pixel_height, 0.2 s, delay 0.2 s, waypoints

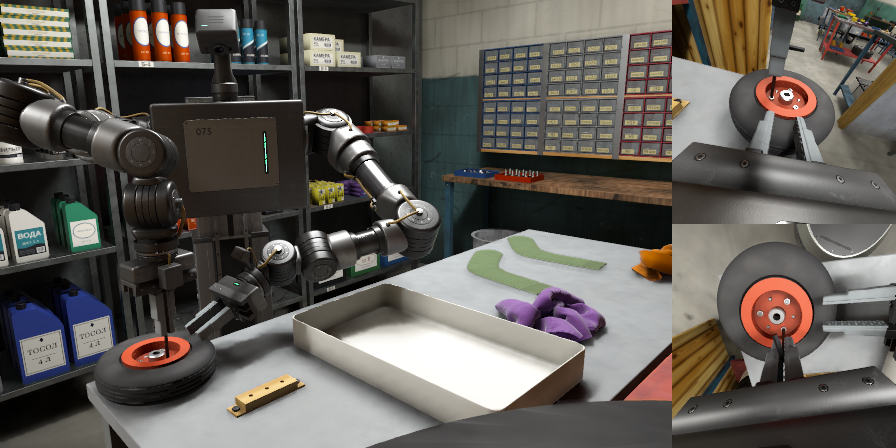R -297 357 820, 0 100 0, 65 0 76, 4. L -262 396 890, -66 39 -64, -70 0 72, 28. Base. Camera 460, -1 23 97, 100 3 0

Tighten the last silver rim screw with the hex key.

R164323107500489499496 L198332058500500500500
